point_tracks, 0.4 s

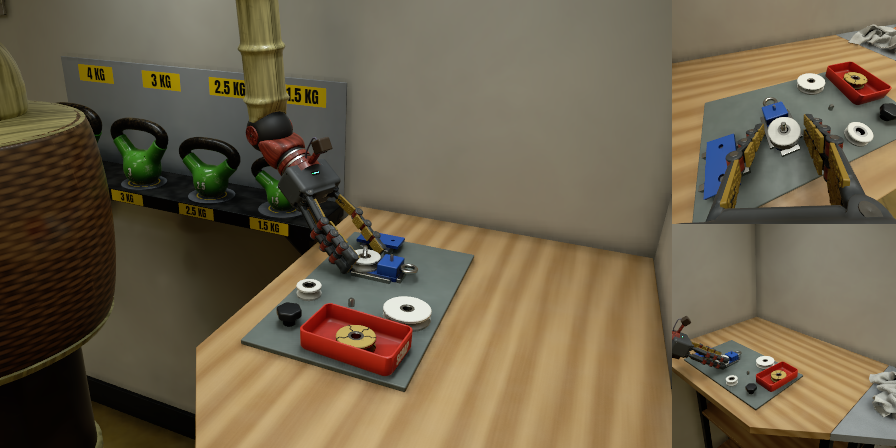R 41 43 954, 58 76 -30, -70 26 -67, 64. Base. Camera 1303, 2 -92 -39
0: (318.2, 194.9, 0.990)
1: (376.0, 241.7, 0.982)
2: (342.1, 256.6, 0.926)
base: (0.000, 0.000, 0.000)

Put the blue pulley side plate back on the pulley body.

0: (318.3, 186.9, 0.986)
1: (376.4, 233.8, 0.977)
2: (342.4, 248.3, 0.921)
